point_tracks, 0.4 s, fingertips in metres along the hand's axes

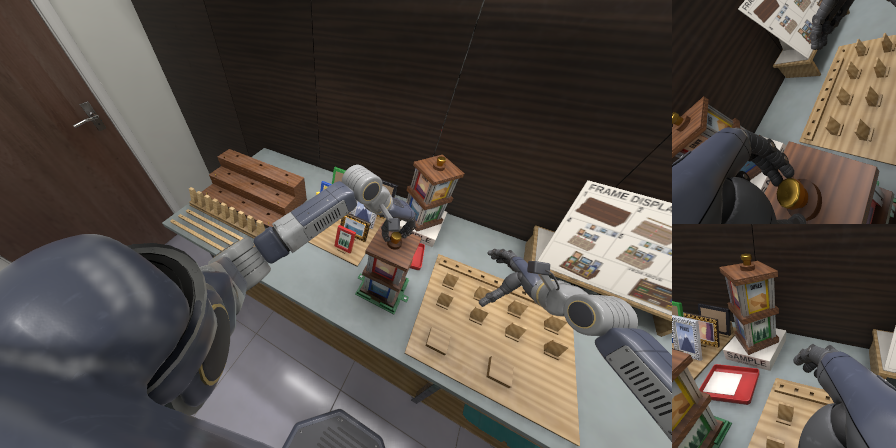R 378 135 664, -51 33 80, 49 -65 58, 96, tips 15 -31 112, 21 124 112, 4 125 113, -13 125 109, -29 120 90. L 166 31 732, 0 66 75, -93 28 -25, 35, tips 15 -22 124, 23 -73 125, 6 -72 125, -10 -40 66, -21 -39 59. Base. Head 30 48. Camera 874, 0 -66 -75
0: (536.7, 267.1, 0.568)
1: (479.9, 294.8, 0.630)
2: (487.1, 259.4, 0.697)
3 thumb: (0.015, -0.031, 0.112)
4 index: (0.021, 0.124, 0.112)
5 middle: (0.004, 0.125, 0.113)
6 ring: (-0.013, 0.125, 0.109)
7 little: (-0.029, 0.120, 0.090)
10: (402.5, 203.3, 0.642)
11: (385.7, 237.1, 0.725)
12: (402.9, 231.3, 0.739)
13 thumb: (0.015, -0.022, 0.124)
14 index: (0.023, -0.073, 0.125)
15 middle: (0.006, -0.072, 0.125)
16 ring: (-0.010, -0.040, 0.066)
17 little: (-0.021, -0.039, 0.059)
base: (0.000, 0.000, 0.000)
head: (0.525, 0.845)

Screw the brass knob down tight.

0: (536.7, 267.1, 0.568)
1: (479.9, 294.7, 0.630)
2: (487.2, 259.4, 0.697)
3 thumb: (0.015, -0.031, 0.111)
4 index: (0.021, 0.124, 0.111)
5 middle: (0.004, 0.125, 0.112)
7 little: (-0.029, 0.121, 0.089)
10: (403.2, 203.5, 0.643)
11: (392.9, 241.7, 0.715)
12: (396.8, 227.4, 0.750)
15 middle: (0.006, -0.071, 0.125)
17 little: (-0.021, -0.039, 0.058)
